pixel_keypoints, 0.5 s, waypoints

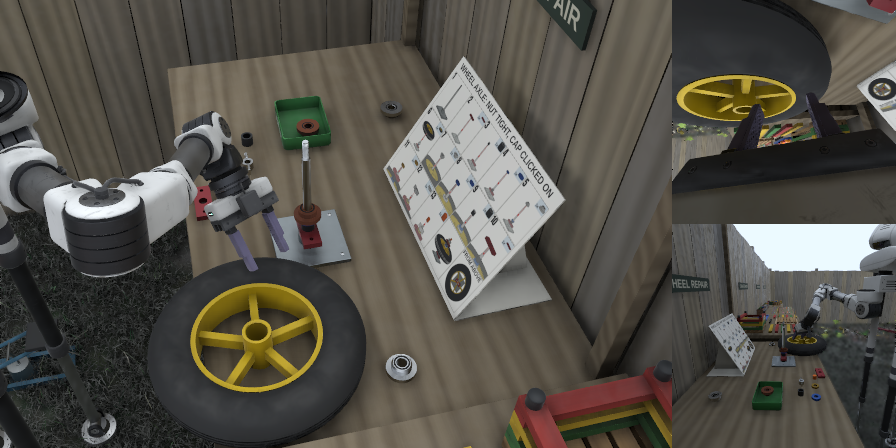R -118 52 1208, 42 88 20, 75 -47 46, 56. Base. Camera 1823, 1 -70 -71

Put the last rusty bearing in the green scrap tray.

R413375576441469584462432591 B500500500
